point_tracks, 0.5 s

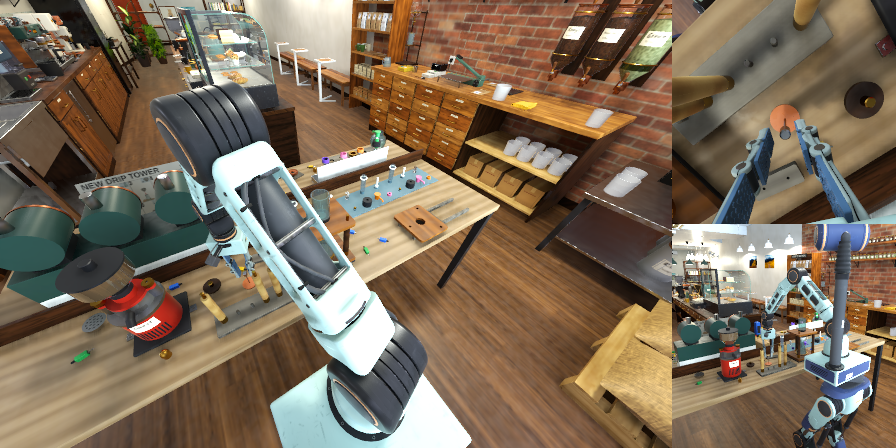R -308 157 751, 0 71 71, -99 10 -10, 32. Base. Head -32 45. Camera 723, 0 -71 -71
0: (231.5, 247.1, 0.666)
1: (251.1, 268.8, 0.754)
2: (235.1, 270.6, 0.749)
base: (0.000, 0.000, 0.000)
head: (-0.551, 0.784)

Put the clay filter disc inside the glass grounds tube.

0: (231.8, 247.1, 0.666)
1: (246.2, 269.4, 0.752)
2: (240.0, 270.0, 0.750)
